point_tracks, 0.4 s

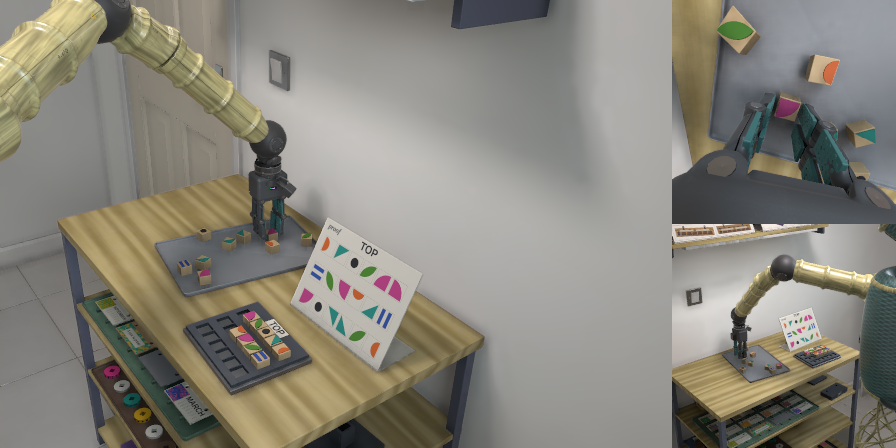R -167 6 1642, -4 87 48, -85 22 -48, 34. Base. Camera 825, 4 -88 -47
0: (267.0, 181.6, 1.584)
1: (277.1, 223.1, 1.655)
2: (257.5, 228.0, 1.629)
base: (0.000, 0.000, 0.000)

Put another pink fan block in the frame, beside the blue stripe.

0: (267.1, 180.7, 1.583)
1: (273.7, 223.1, 1.649)
2: (261.1, 226.3, 1.633)
